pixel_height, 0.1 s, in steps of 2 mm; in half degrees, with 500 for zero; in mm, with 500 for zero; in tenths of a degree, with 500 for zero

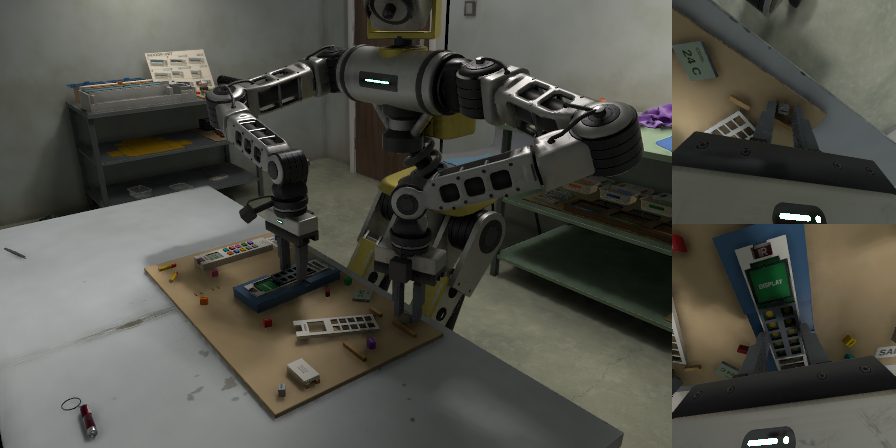R -96 489 971, -1 100 0, -65 0 76, 44. L 113 504 828, 0 100 0, 84 0 -54, 23. Base. Camera 1250, -1 38 93, 100 2 0

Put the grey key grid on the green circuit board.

R292268380500500500510 L407310373500500500486 B500500500
